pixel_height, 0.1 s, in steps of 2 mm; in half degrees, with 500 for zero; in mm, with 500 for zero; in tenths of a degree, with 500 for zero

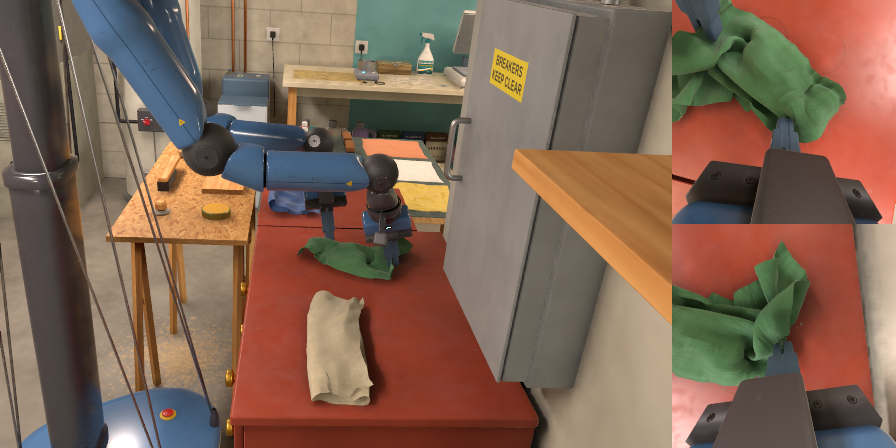R 157 578 1160, 23 94 26, 97 -24 -1, 2. L 22 590 1267, 17 87 -46, -98 13 -11, 0. Base. Camera 1530, 2 40 92, 100 -6 0

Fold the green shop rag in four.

R392258476500500500498 L323240467500500501501 B500500500
